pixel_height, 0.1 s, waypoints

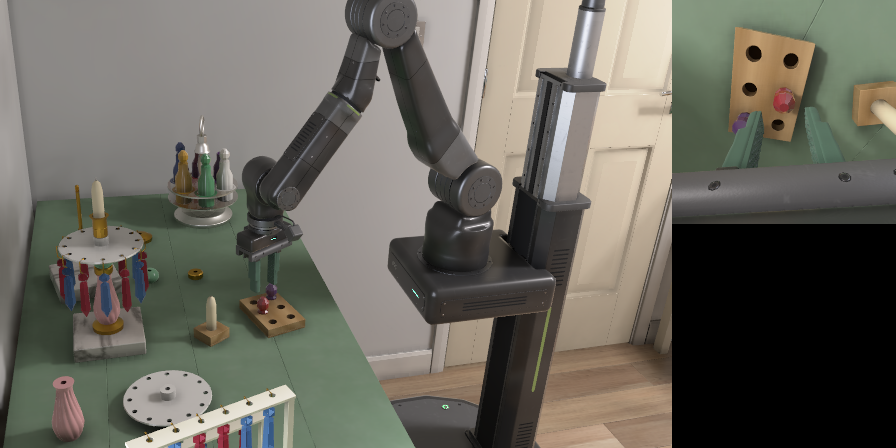R -103 775 1350, 0 100 0, -66 0 -75, 37. Base. Camera 867, 2 43 90, 100 -6 0

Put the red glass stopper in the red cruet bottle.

R262295058 B500500500
